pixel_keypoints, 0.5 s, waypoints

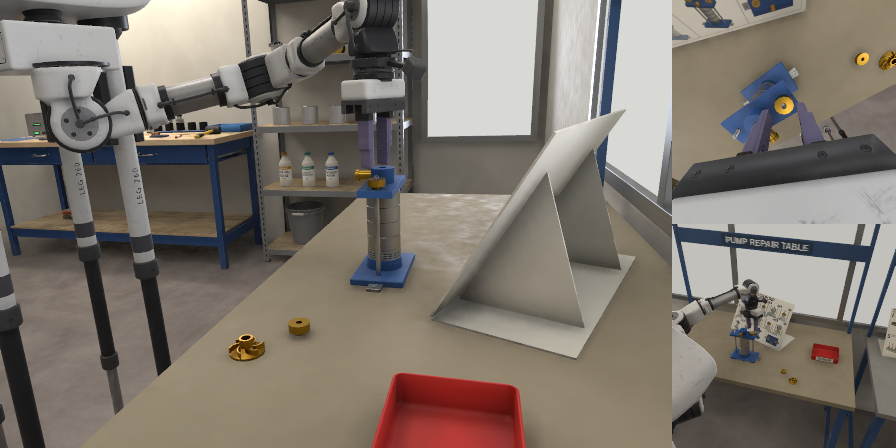R 63 -104 790, 5 97 26, -61 23 -76, 36. Base. Camera 322, -5 -96 -26

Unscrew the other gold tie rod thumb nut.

R538316510550426507528435513 B500500500
